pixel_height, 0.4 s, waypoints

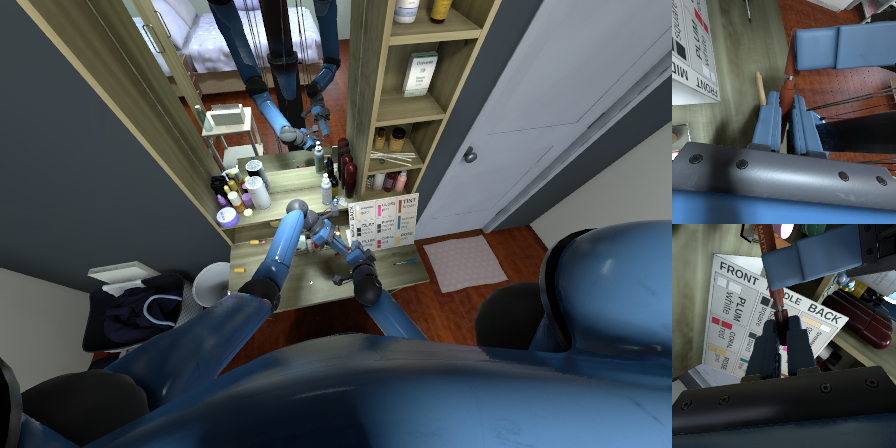R 75 716 358, -4 53 85, -64 -66 38, 13. L 28 753 362, 71 60 -37, -16 -38 -91, 13. Base. Camera 893, 0 85 53, 100 0 0

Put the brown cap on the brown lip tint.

R356246174500500500515 L343249140500500500487 B500500500
